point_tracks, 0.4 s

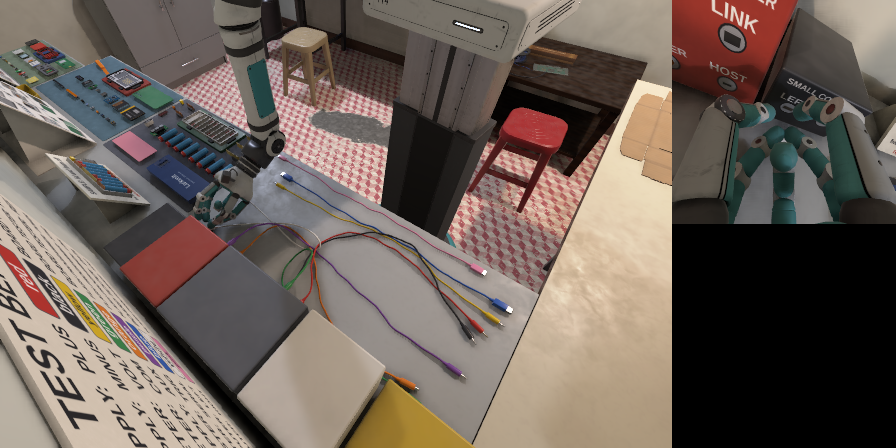R -321 -12 799, -59 81 -1, -51 -36 78, 23, tips 0 -29 146, 28 -9 147, 4 7 146, 12 -17 93, -6 -3 146. Base. Camera 669, -3 -60 -80
0: (236.9, 180.2, 0.801)
1: (210.6, 221.1, 0.782)
2: (207.3, 215.3, 0.815)
3: (0.000, -0.029, 0.146)
4: (0.028, -0.009, 0.147)
5: (0.004, 0.007, 0.146)
6: (0.012, -0.017, 0.093)
7: (-0.006, -0.003, 0.146)
base: (0.000, 0.000, 0.000)

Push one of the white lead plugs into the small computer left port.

0: (240.2, 176.5, 0.800)
1: (213.7, 217.1, 0.784)
2: (210.8, 211.5, 0.817)
5: (0.003, 0.006, 0.145)
7: (-0.005, -0.002, 0.145)
